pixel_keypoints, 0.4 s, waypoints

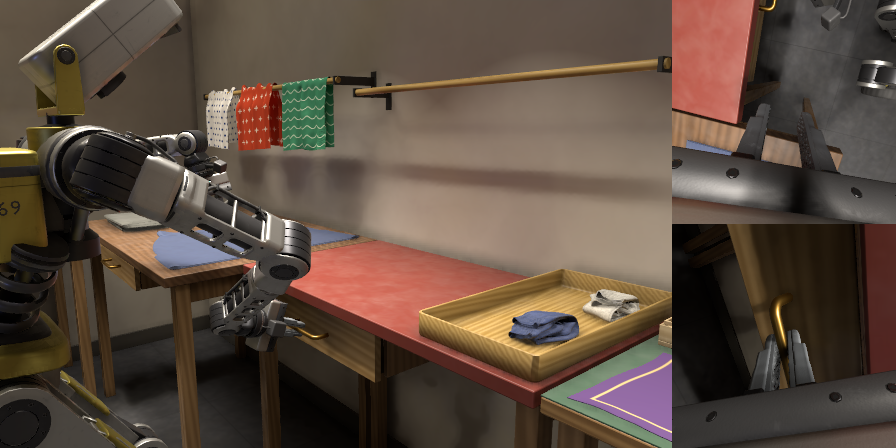R -89 244 1258, 66 24 71, 29 -96 6, 10. L -292 3 1329, 28 96 10, -80 29 -53, 30. Base. Camera 1130, -2 -98 -18

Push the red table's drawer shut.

R427643507464658507467645506 L367430500 B500500500
